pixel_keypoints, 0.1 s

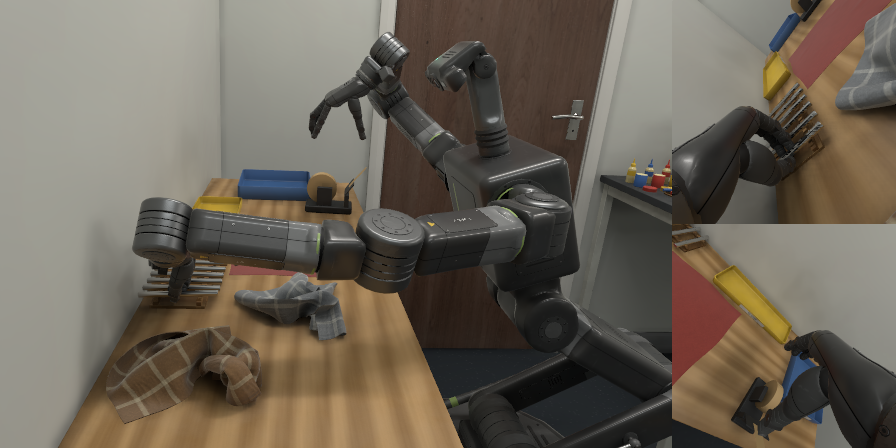R 6 -218 1309, -7 88 48, -99 -3 -10, 96, tips 15 -12 123, 21 106 124, 4 106 125, -13 107 122, -28 104 102. L -265 112 896, -27 81 52, 1 55 -84, 5, tips 16 -37 124, 23 -57 125, 6 -56 125, -10 -41 57, -22 -41 51. Base. Camera 1231, 6 -95 -32

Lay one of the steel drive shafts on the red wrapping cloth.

R505291500 L352499496341592499343581494t501485495i498507498m499508497r499499499l500500500 B500500500
